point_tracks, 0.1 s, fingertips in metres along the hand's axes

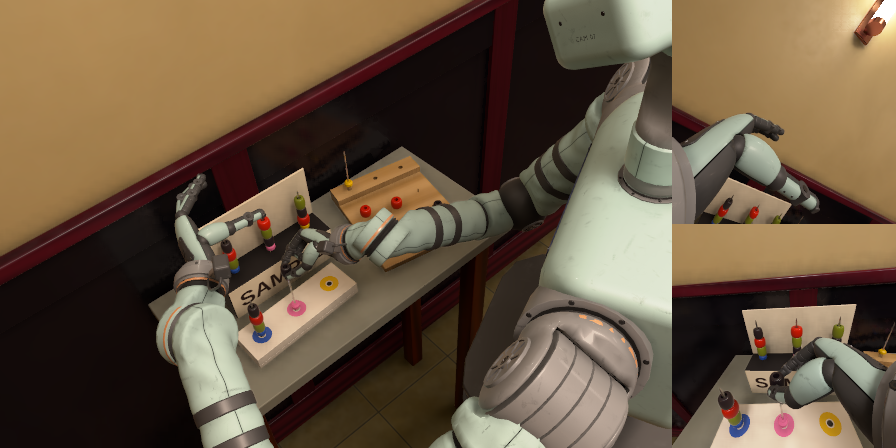R -83 78 1072, -62 71 34, -37 -65 67, 5, tips 13 27 104, 13 51 105, 6 38 52. L -144 -34 830, 54 -63 56, 84 45 -30, 81, tips 13 10 103, 18 -89 104, 3 -89 105. Camera 962, -12 -68 -72
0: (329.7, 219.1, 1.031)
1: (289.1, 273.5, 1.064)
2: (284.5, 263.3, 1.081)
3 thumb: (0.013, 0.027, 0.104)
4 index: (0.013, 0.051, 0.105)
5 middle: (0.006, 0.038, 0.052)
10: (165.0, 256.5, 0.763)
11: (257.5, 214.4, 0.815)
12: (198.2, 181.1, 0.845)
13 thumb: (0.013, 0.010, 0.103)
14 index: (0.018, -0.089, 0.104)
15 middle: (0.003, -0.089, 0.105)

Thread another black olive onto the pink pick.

0: (330.9, 226.1, 1.044)
1: (290.3, 278.6, 1.079)
2: (286.7, 270.5, 1.092)
3 thumb: (0.014, 0.040, 0.099)
4 index: (0.015, 0.037, 0.100)
5 middle: (0.006, 0.038, 0.053)
